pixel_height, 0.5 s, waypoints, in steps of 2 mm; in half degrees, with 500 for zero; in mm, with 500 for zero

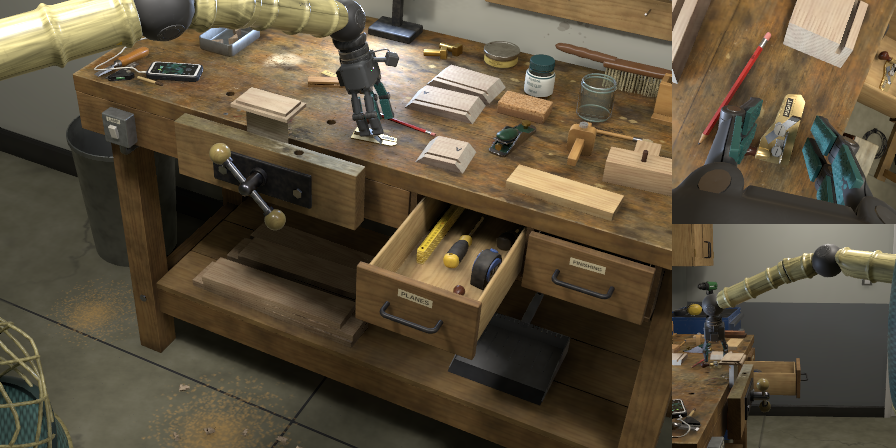R 95 1082 1841, 31 94 -12, -35 -1 -94, 62. Camera 2025, 1 59 80, 100 -1 0

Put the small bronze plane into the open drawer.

R375126464500500500500
